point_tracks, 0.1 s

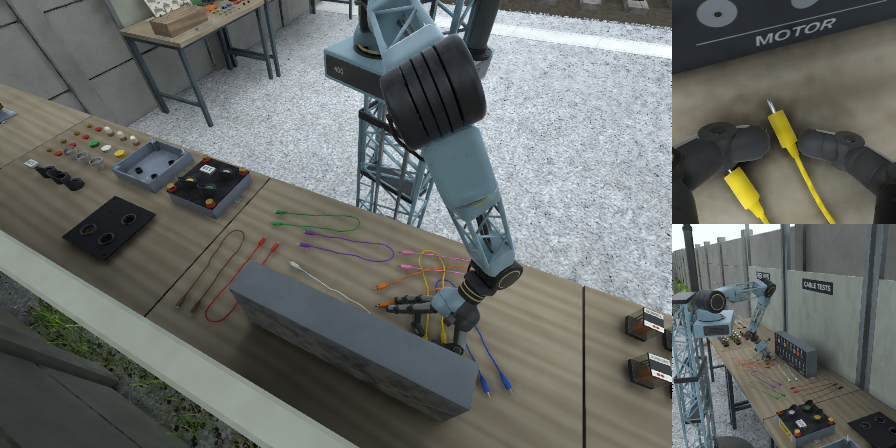R 245 315 820, -46 78 43, -67 -62 41, 20, tips 0 -23 158, 30 122 160, 0 21 160, -30 126 156. Camera 855, -3 -62 -78
0: (452.6, 309.8, 0.769)
1: (431.0, 344.6, 0.812)
2: (419.2, 333.1, 0.829)
3: (0.000, -0.023, 0.158)
4: (0.030, 0.122, 0.160)
5: (0.000, 0.021, 0.160)
6: (-0.030, 0.126, 0.156)

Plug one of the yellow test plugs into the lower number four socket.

0: (451.9, 310.0, 0.772)
1: (429.5, 343.8, 0.816)
2: (419.8, 334.3, 0.830)
3: (0.000, -0.020, 0.158)
4: (0.030, 0.124, 0.157)
5: (0.000, 0.016, 0.160)
6: (-0.030, 0.125, 0.157)
